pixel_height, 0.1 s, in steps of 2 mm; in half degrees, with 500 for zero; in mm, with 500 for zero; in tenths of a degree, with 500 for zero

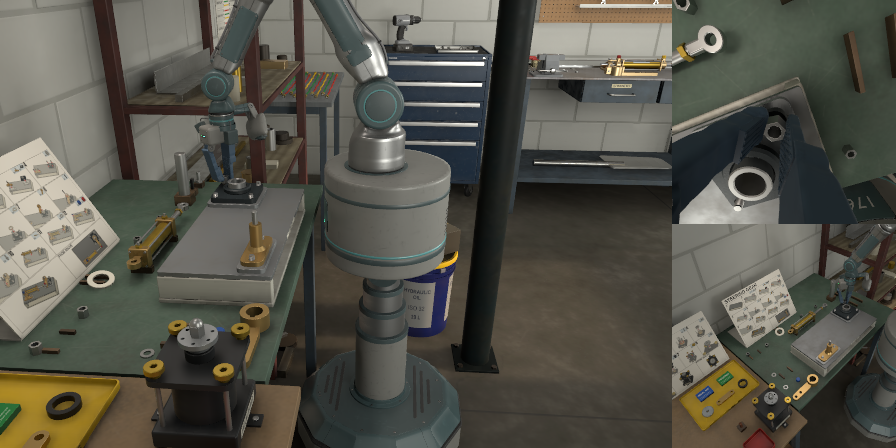R -296 509 1443, 1 100 0, 68 -1 73, 18. Base. Camera 1441, 0 41 91, 100 0 0

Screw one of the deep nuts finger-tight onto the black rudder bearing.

R227176465500513500482 B500500500
